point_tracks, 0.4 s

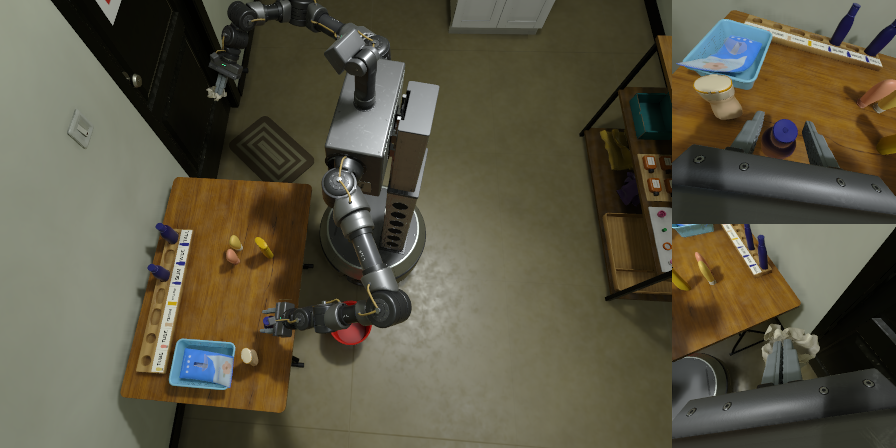R -449 -510 1659, -41 78 48, -89 -45 -3, 2. L -248 341 1515, -75 20 63, 6 -93 37, 54. Base. Camera 2344, -5 -37 -93
0: (226.9, 59.9, 1.602)
1: (220.5, 91.2, 1.659)
2: (215.3, 88.6, 1.659)
10: (287.7, 318.3, 1.439)
11: (265.6, 309.7, 1.528)
12: (263.0, 331.2, 1.501)
base: (0.000, 0.000, 0.000)

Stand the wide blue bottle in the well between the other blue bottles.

0: (226.9, 60.0, 1.602)
1: (220.2, 91.2, 1.659)
2: (215.4, 88.7, 1.659)
10: (287.7, 318.4, 1.440)
11: (264.9, 315.1, 1.522)
12: (263.6, 325.9, 1.508)
